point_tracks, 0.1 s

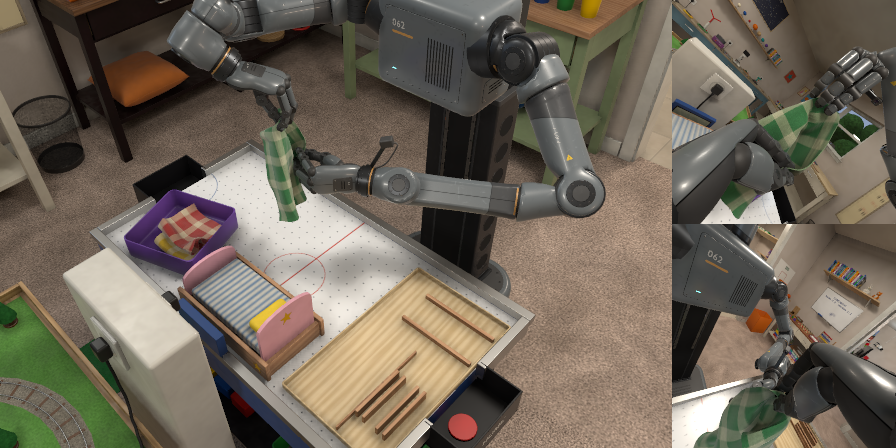R -104 -209 1204, 25 71 66, 96 -7 -29, 0, tips 15 37 124, 24 51 125, 6 50 126, -13 47 121. L -68 -147 1302, -59 -53 60, 80 -42 42, 0, tips 15 -40 124, 24 -53 126, 6 -52 125, -13 -48 121. Base. Camera 1070, -4 -72 -69
0: (261.6, 61.8, 1.126)
1: (277.1, 116.7, 1.207)
2: (286.7, 115.5, 1.201)
3: (0.015, 0.037, 0.124)
4: (0.024, 0.051, 0.125)
5: (0.006, 0.050, 0.126)
6: (-0.013, 0.047, 0.121)
10: (336.3, 181.2, 1.230)
11: (306.4, 151.3, 1.306)
12: (298.6, 154.9, 1.298)
13: (0.015, -0.040, 0.124)
14: (0.024, -0.053, 0.126)
15: (0.006, -0.052, 0.125)
16: (-0.013, -0.048, 0.121)
base: (0.000, 0.000, 0.000)

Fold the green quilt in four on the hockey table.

0: (259.5, 59.8, 1.131)
1: (274.9, 115.0, 1.212)
2: (284.3, 114.0, 1.206)
3: (0.020, 0.065, 0.113)
4: (0.023, 0.034, 0.117)
5: (0.006, 0.040, 0.121)
6: (-0.012, 0.048, 0.121)
10: (338.7, 180.0, 1.218)
11: (308.8, 150.9, 1.297)
12: (300.9, 154.5, 1.289)
13: (0.020, -0.068, 0.112)
14: (0.023, -0.034, 0.118)
15: (0.006, -0.044, 0.121)
16: (-0.012, -0.049, 0.121)
